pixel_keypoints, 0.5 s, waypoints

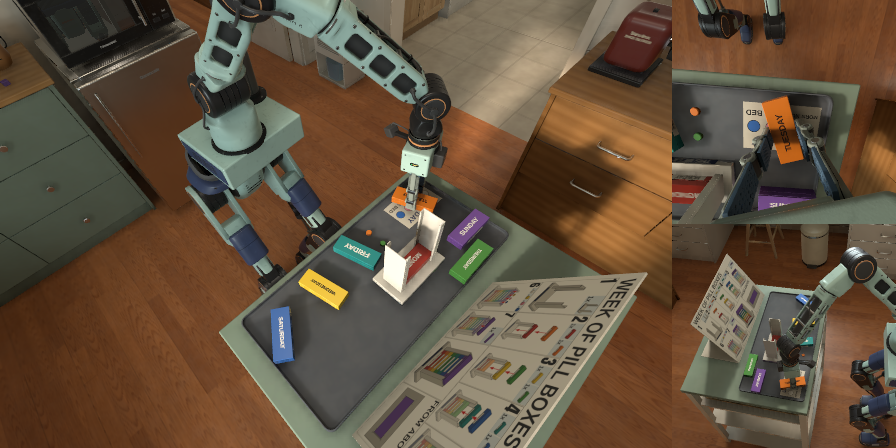R 198 -71 866, 9 58 81, 45 -75 48, 39. Camera 717, -9 -57 -82

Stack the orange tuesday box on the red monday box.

R588362253583445281578419287
